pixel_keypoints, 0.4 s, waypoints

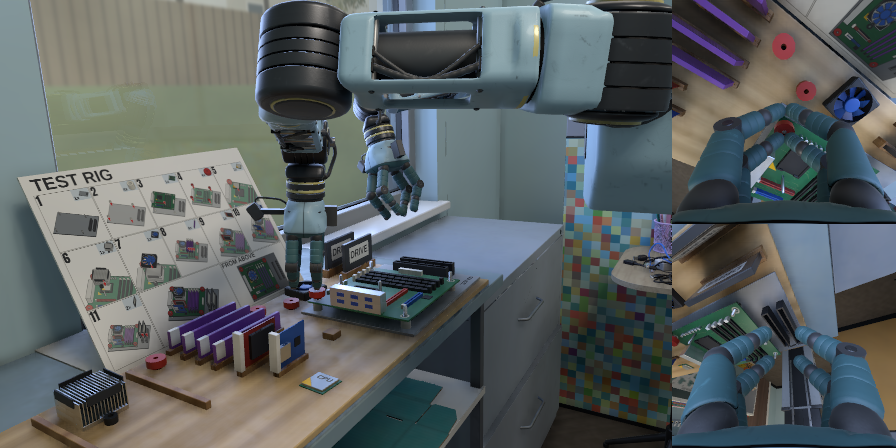R 124 -30 1061, 25 96 -11, 84 -16 52, 23, tips 19 -20 131, 19 19 131, -19 19 131, -19 -19 131. L -49 91 872, -1 97 22, 2 -22 97, 0, tips 18 9 129, 19 -6 128, -19 -7 128, -19 8 128. Base. Camera 342, -5 -97 -22

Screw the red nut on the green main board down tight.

R546389500553478499572473501t500500500i500500500m500500500r500500500 L470480499468586502470595491t500504502i500493503m500493503r500506503 B500500500
